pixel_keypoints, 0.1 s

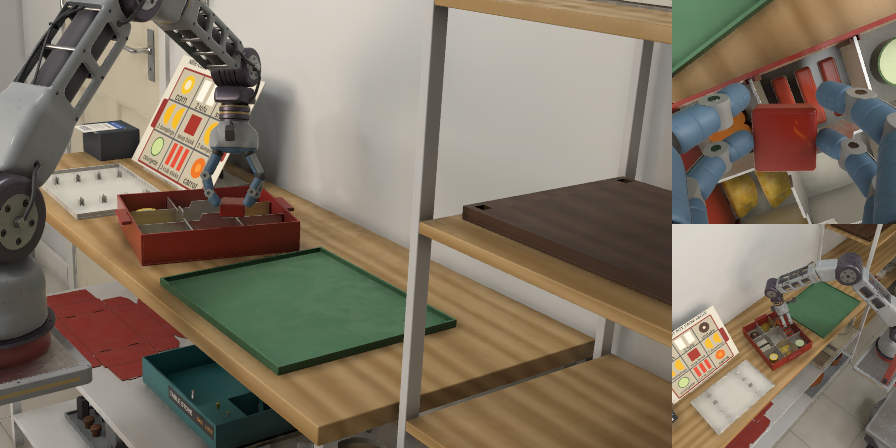R -198 -47 1877, -3 100 3, -100 -3 -3, 43, tips 19 -30 147, 18 29 147, -18 30 147, -18 -30 146. Base. Camera 657, 4 -95 -31

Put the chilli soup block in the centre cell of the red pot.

R378360518395451522365453516t500500500i500500500m500493499r500506499 B500500500
